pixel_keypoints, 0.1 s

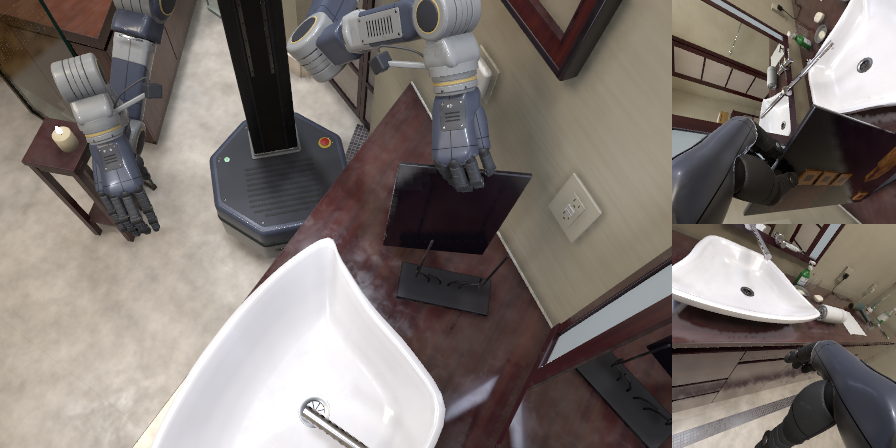R -345 -44 970, 9 48 87, 27 83 -49, 96, tips 15 -12 123, 21 106 124, 4 106 125, -13 107 122, -28 104 102. L 188 -70 794, 39 53 75, 20 -85 49, 1, tips 17 -37 124, 22 -53 127, 4 -53 125, -12 -53 120, -27 -49 108. Camera 1873, 0 -44 -90

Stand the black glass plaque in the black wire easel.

R284405500310425500316501500t500500500 L613350491629425493628438496t500472487i497520491m500505497r500501500l500499500
